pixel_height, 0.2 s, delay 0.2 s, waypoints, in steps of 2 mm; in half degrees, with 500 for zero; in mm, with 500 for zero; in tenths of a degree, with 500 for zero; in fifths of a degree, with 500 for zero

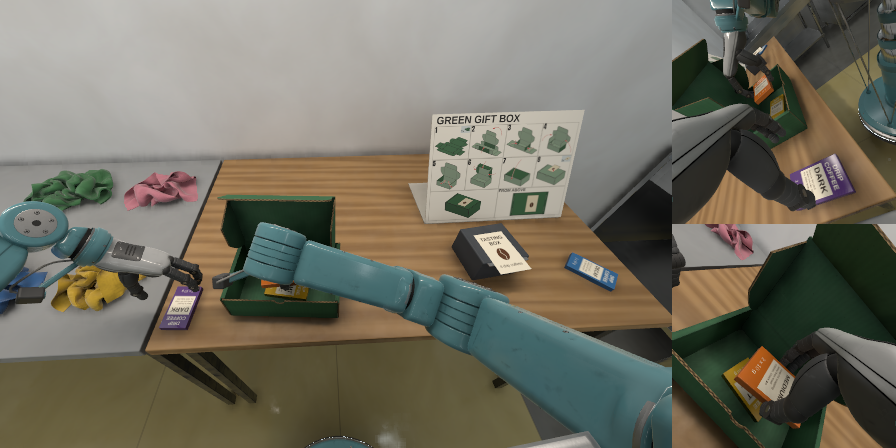R -106 476 310, 0 100 -1, -12 1 99, 53, tips 15 12 124, 21 80 125, 4 80 126. L -338 482 268, 1 100 -1, -97 0 -22, 85, tips 15 3 124, 21 -97 125, 4 -97 126. Base. Head -8 47. Camera 1359, 0 73 68, 100 0 0

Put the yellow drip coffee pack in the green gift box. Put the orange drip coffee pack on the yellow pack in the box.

R284274423500500500485t500511499i500493499m500497499 L172296418501525501501t500501500m500499500 B500500500
